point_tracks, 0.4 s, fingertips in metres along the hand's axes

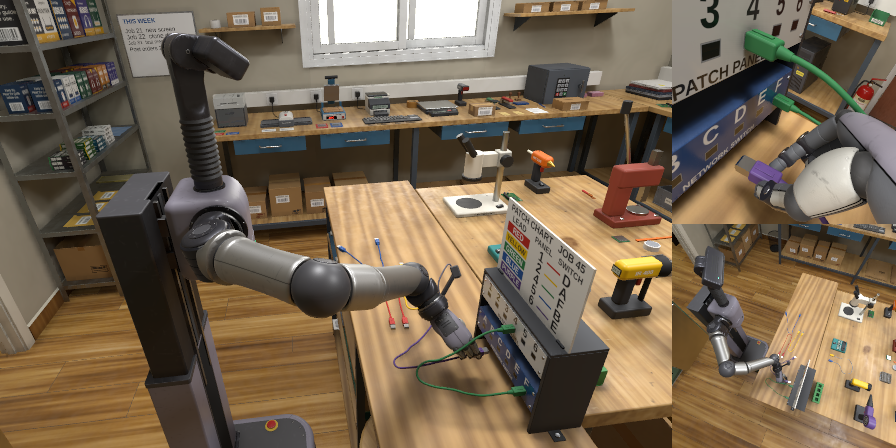R 291 267 862, 57 66 49, 22 46 -86, 3, tips 13 29 104, 13 51 105, 5 38 52, -8 37 47. Base. Camera 737, -4 -88 -47
0: (448.7, 319.2, 0.802)
1: (470.7, 346.2, 0.872)
2: (476.3, 354.1, 0.852)
3 thumb: (0.013, 0.029, 0.104)
4 index: (0.013, 0.051, 0.105)
5 middle: (0.005, 0.038, 0.052)
6 ring: (-0.008, 0.037, 0.047)
base: (0.000, 0.000, 0.000)

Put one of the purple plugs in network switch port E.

0: (463.6, 341.3, 0.755)
1: (488.0, 371.4, 0.817)
2: (492.5, 379.5, 0.799)
3 thumb: (0.014, 0.038, 0.101)
4 index: (0.015, 0.042, 0.102)
6 ring: (-0.008, 0.036, 0.047)
